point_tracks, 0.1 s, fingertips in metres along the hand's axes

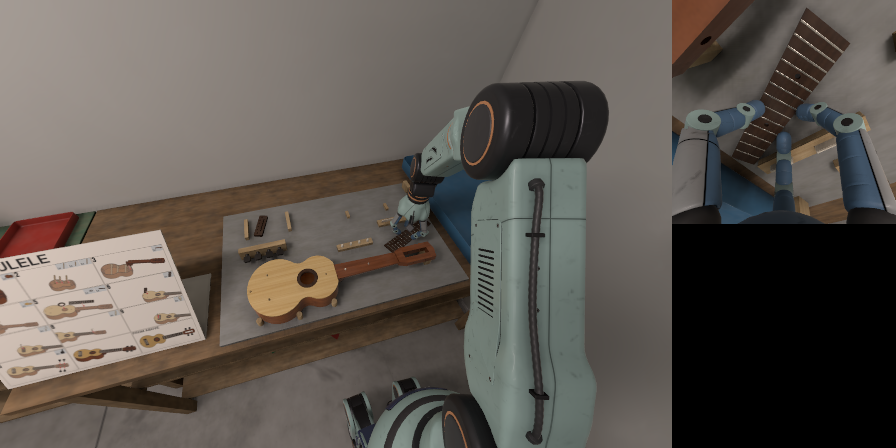R 232 20 813, 0 64 77, -64 -59 49, 37, tips 0 -32 146, 19 13 147, -22 12 146. Base. Camera 667, 0 -64 -77
0: (414.1, 203.7, 0.721)
1: (412.0, 234.3, 0.799)
2: (398.4, 223.9, 0.827)
3 thumb: (0.000, -0.032, 0.146)
4 index: (0.019, 0.013, 0.147)
5 middle: (-0.022, 0.012, 0.146)
base: (0.000, 0.000, 0.000)

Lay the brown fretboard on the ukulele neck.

0: (414.2, 204.2, 0.721)
1: (410.1, 233.2, 0.804)
2: (400.4, 225.8, 0.824)
3 thumb: (0.000, -0.024, 0.145)
4 index: (0.018, 0.011, 0.144)
5 middle: (-0.017, 0.010, 0.145)
